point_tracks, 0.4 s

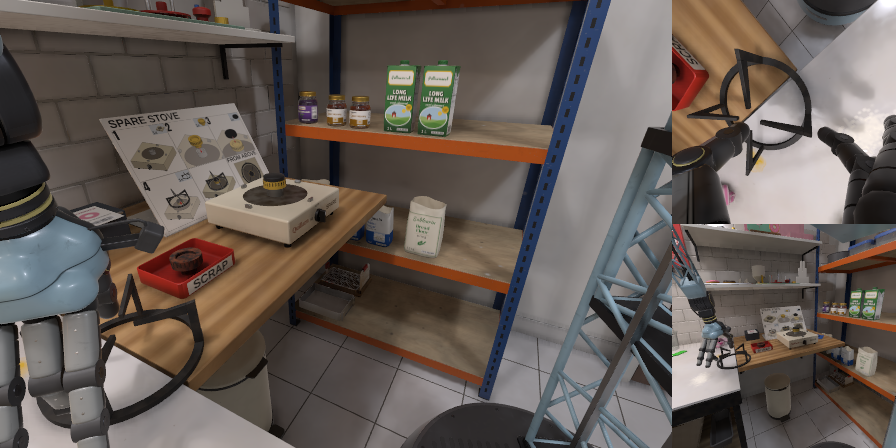R -273 136 376, -7 80 60, 30 59 -75, 93, tips 0 -59 176, 30 125 157, 0 57 178, -30 124 157. Base. Camera 379, 1 -90 -43
0: (44.8, 267.5, 0.304)
1: (104.1, 304.9, 0.418)
2: (79.7, 391.8, 0.334)
3: (0.000, -0.059, 0.176)
4: (0.030, 0.125, 0.157)
5: (0.000, 0.057, 0.178)
6: (-0.030, 0.124, 0.157)
base: (0.000, 0.000, 0.000)

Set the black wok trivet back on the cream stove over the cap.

0: (57.6, 294.0, 0.318)
1: (110.2, 327.1, 0.428)
2: (90.9, 405.4, 0.353)
3: (0.000, -0.054, 0.176)
5: (0.000, 0.050, 0.178)
6: (-0.030, 0.124, 0.158)
